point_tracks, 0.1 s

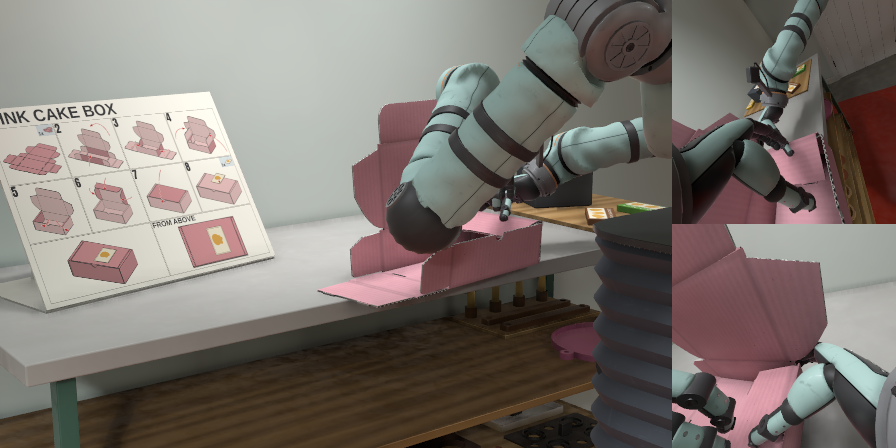R 232 -6 1676, -53 62 -58, -66 14 74, 81, tips 11 -11 103, 18 80 106, 3 90 106. L 253 -40 1584, 13 97 21, -33 24 -91, 70, tips 12 2 104, 18 -80 105, 4 -81 105. Base. Camera 385, -2 -98 -20
0: (510.4, 175.6, 1.746)
1: (502.7, 215.0, 1.639)
2: (455.3, 223.6, 1.713)
3: (0.011, -0.011, 0.103)
4: (0.018, 0.080, 0.106)
5: (0.003, 0.090, 0.106)
10: (493.3, 119.1, 1.559)
11: (495.4, 203.4, 1.543)
12: (506.4, 190.7, 1.625)
13: (0.012, 0.002, 0.104)
14: (0.018, -0.080, 0.105)
15: (0.004, -0.081, 0.105)
base: (0.000, 0.000, 0.000)

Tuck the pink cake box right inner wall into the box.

0: (510.6, 176.9, 1.746)
1: (499.6, 217.2, 1.644)
2: (458.1, 224.3, 1.709)
3: (0.008, -0.005, 0.104)
10: (501.2, 118.6, 1.565)
11: (495.0, 202.7, 1.552)
12: (514.1, 190.4, 1.630)
13: (0.013, 0.003, 0.104)
14: (0.018, -0.081, 0.105)
